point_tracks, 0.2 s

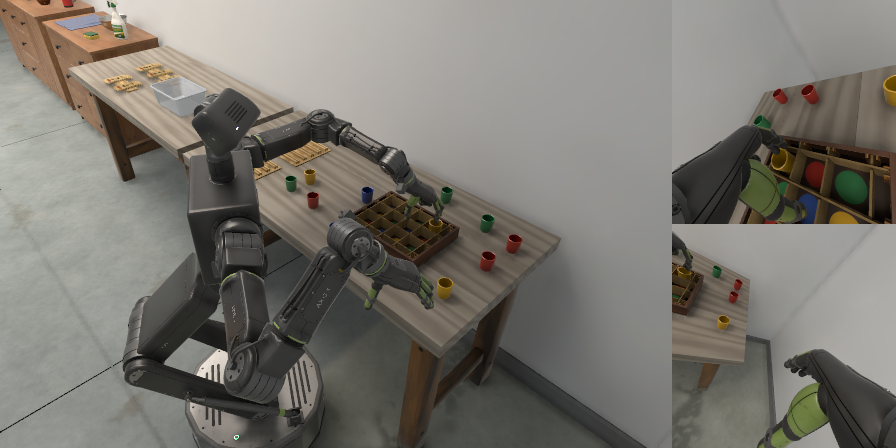R 124 158 967, 0 79 62, 98 -13 17, 96, tips 15 -12 123, 21 106 124, 4 106 125, -13 107 122, -28 104 102. L 275 -22 1494, 1 78 62, -100 0 3, 77, tips 15 -1 125, 24 -93 126, 6 -92 125, -10 -41 64, -22 -40 58. Base. Camera 1012, 0 -79 -62
0: (399.6, 256.3, 0.893)
1: (367.7, 303.9, 0.957)
2: (421.2, 294.8, 0.977)
3: (0.015, -0.012, 0.123)
4: (0.021, 0.106, 0.124)
5: (0.004, 0.106, 0.125)
6: (-0.013, 0.107, 0.122)
7: (-0.028, 0.104, 0.102)
10: (424.8, 185.1, 1.419)
11: (405.6, 216.2, 1.495)
12: (436.1, 216.3, 1.493)
13: (0.015, -0.001, 0.125)
14: (0.024, -0.093, 0.126)
15: (0.006, -0.092, 0.125)
16: (-0.010, -0.041, 0.064)
17: (-0.022, -0.040, 0.058)
base: (0.000, 0.000, 0.000)

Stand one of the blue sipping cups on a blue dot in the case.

0: (399.6, 256.1, 0.893)
1: (367.8, 303.8, 0.957)
2: (421.3, 294.7, 0.977)
10: (410.3, 189.1, 1.397)
11: (391.1, 220.6, 1.472)
12: (422.2, 220.9, 1.470)
15: (0.006, -0.093, 0.125)
16: (-0.010, -0.040, 0.065)
17: (-0.021, -0.040, 0.058)
